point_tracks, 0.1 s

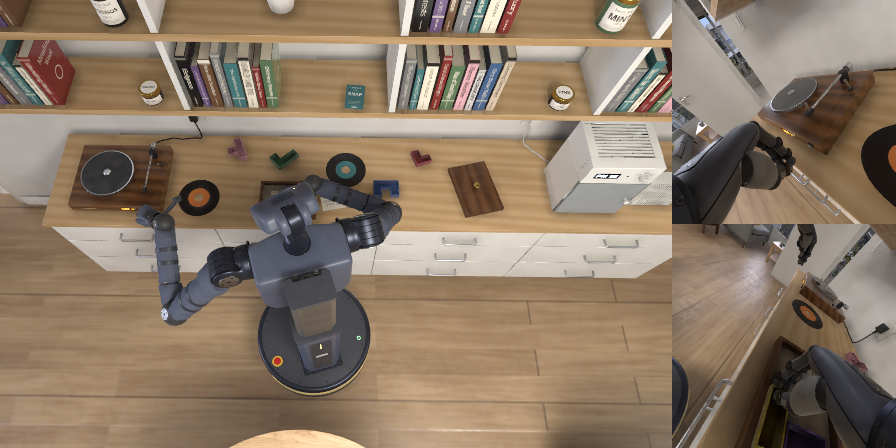R -201 -61 2004, -5 45 89, -99 -12 0, 1, tips 15 38 125, 24 53 126, 6 55 125, -10 42 56, -22 42 51. L -707 -27 1900, -12 21 97, 86 51 -1, 0, tips 15 -45 123, 24 -51 125, 6 -51 124, -10 -43 56, -22 -42 51. Base. Camera 1829, 0 -42 -91
0: (284.9, 193.4, 1.897)
1: (288.6, 208.5, 2.004)
2: (283.5, 207.9, 2.004)
3: (0.015, 0.038, 0.125)
4: (0.024, 0.053, 0.126)
5: (0.006, 0.055, 0.125)
6: (-0.010, 0.042, 0.056)
7: (-0.022, 0.042, 0.051)
10: (145.6, 208.8, 1.783)
11: (155.8, 217.5, 1.900)
12: (151.4, 214.8, 1.900)
13: (0.015, -0.045, 0.123)
14: (0.024, -0.051, 0.125)
15: (0.006, -0.051, 0.124)
16: (-0.010, -0.043, 0.056)
17: (-0.022, -0.042, 0.051)
base: (0.000, 0.000, 0.000)

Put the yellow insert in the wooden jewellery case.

0: (284.9, 193.5, 1.898)
1: (289.2, 208.6, 2.005)
2: (282.9, 207.9, 2.005)
3: (0.015, 0.035, 0.125)
4: (0.024, 0.057, 0.126)
5: (0.006, 0.059, 0.125)
7: (-0.021, 0.041, 0.052)
10: (145.6, 208.8, 1.783)
11: (155.8, 217.4, 1.900)
12: (151.5, 214.8, 1.900)
13: (0.017, -0.058, 0.118)
14: (0.021, -0.044, 0.122)
15: (0.005, -0.046, 0.121)
16: (-0.011, -0.043, 0.055)
